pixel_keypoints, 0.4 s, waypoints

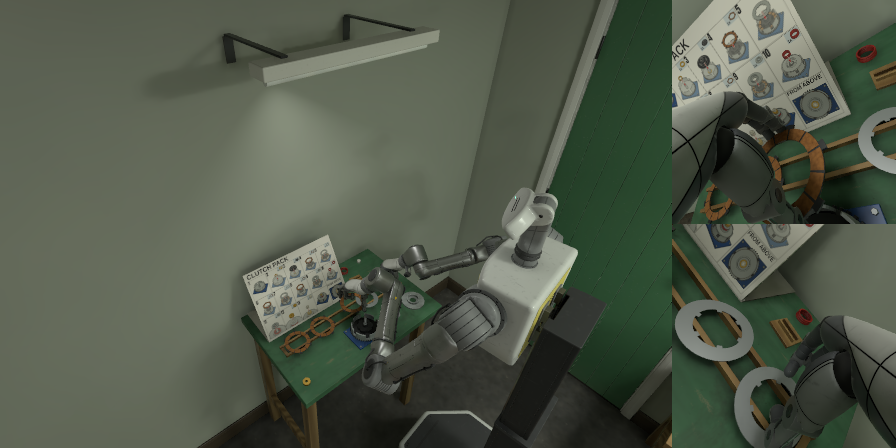R 234 267 1838, -1 78 62, -89 -29 36, 21, tips 15 25 123, 17 76 124, 7 47 80, -11 43 71. L 73 320 1658, -6 80 59, 81 39 -44, 98, tips 9 6 134, 26 -107 135, 7 -109 136, -11 -45 62. Camera 1377, -1 -80 -61

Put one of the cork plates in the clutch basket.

R552557500555588498545582501t500500500i499500500m500500499r500500500 L532602471538646470520623475t500491501i499505501m500505500r500498498
